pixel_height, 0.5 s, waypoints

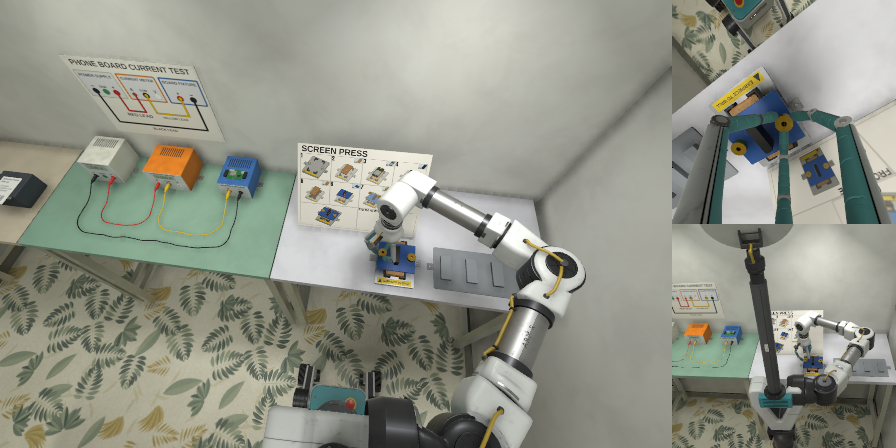R 149 944 432, 0 100 -1, -32 1 95, 21, tips 0 -17 199, 14 9 199, -16 9 198. Base. Camera 998, 0 87 50, 100 0 0

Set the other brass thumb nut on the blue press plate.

R381253049500500500485t500509497i486494495m515492495 B500500500
